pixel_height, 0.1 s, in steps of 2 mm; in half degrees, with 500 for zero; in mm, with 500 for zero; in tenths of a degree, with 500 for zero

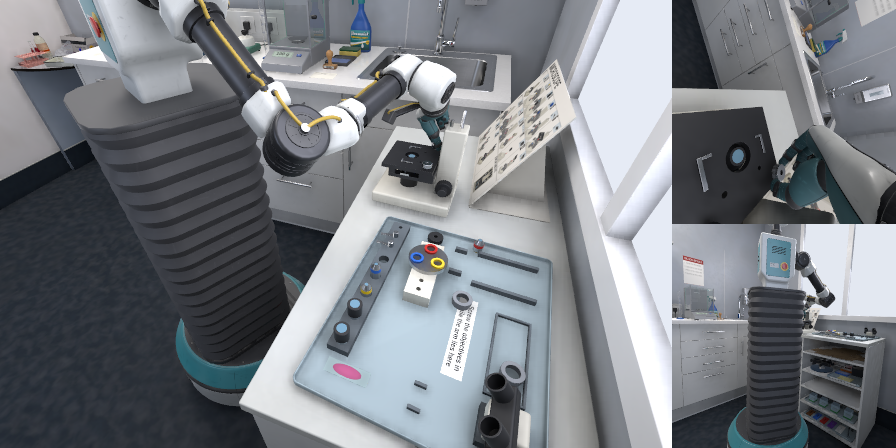R 245 424 815, 42 90 4, -11 0 99, 11, tips 15 27 125, 16 63 126, 6 43 74, -10 40 66, -22 39 59. Base. Camera 1382, -2 65 76, 100 3 0

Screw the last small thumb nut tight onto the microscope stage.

R435142479500500500489t501515496i501488495m500500497r500500498l501500498 B500500500
